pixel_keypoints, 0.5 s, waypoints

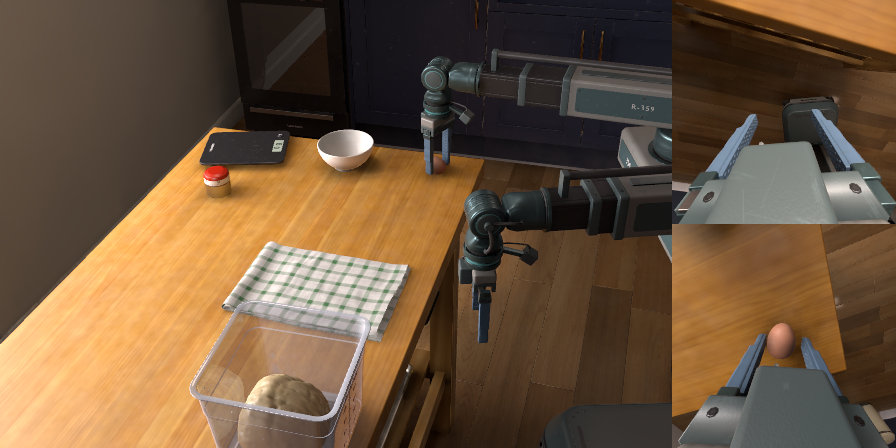R 249 -146 1991, 7 82 56, 71 -44 55, 52. L 268 179 1517, 7 82 57, 2 -57 82, 80. Camera 1944, -6 -82 -57

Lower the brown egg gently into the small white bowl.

R600344500592417501608402499 L644565500639615500645668500
